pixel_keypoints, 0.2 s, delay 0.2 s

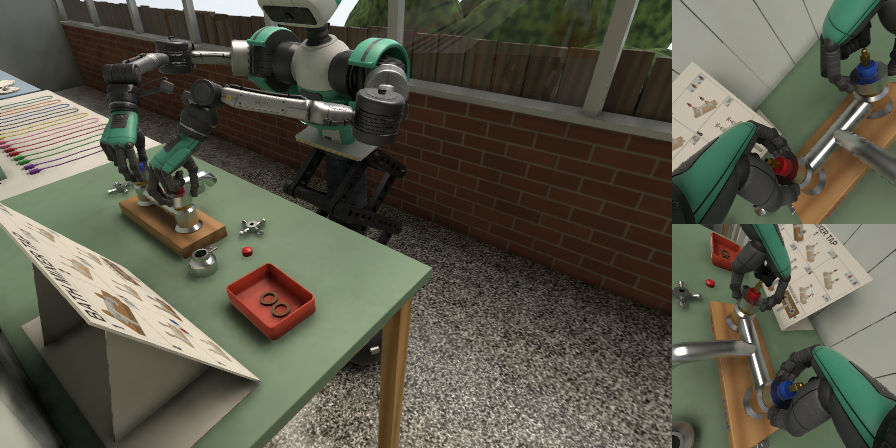R -466 -125 955, 3 81 58, 4 58 -82, 38, tips 15 19 124, 24 72 125, 6 73 125, -9 40 61, -21 40 55. L -332 -61 853, 5 82 56, 84 -34 42, 38, tips 14 -19 124, 24 -73 125, 6 -72 125, -10 -40 61, -21 -40 55. Base. Camera 1380, -4 -82 -56

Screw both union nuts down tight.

R286348501313416488295426513t502518496i499492498m500491497r499500496l500500497 L328376502352456481335453523t503482496i499510498m500507498r500500497l500500497 B500500500
